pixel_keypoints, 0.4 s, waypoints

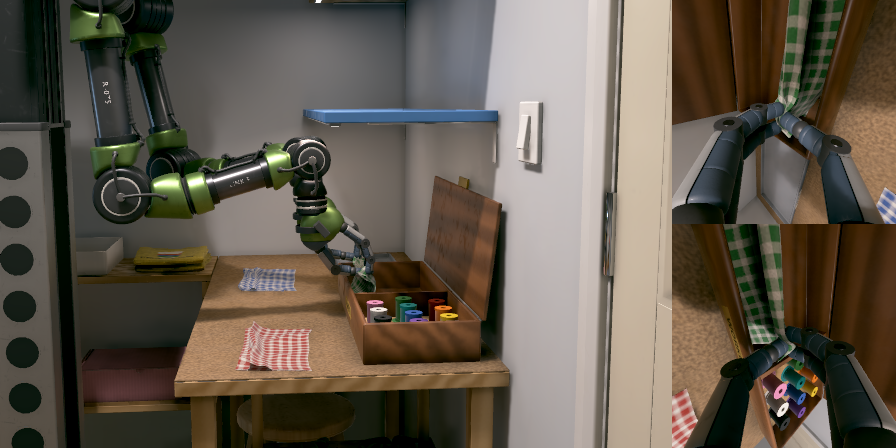R 50 89 1610, 68 72 15, 73 -68 -3, 0, tips 0 -1 145, 12 8 147, -12 10 146. L 35 63 1793, 68 72 16, -73 68 4, 0, tips 0 4 145, 12 -8 147, -12 -9 146. Base. Camera 410, -1 -99 -14

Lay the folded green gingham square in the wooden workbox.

R512510504544589504555578504t500525483i500478489m500480491 L504491504534561504541552504t500474483i500523488m500519491 B500500500
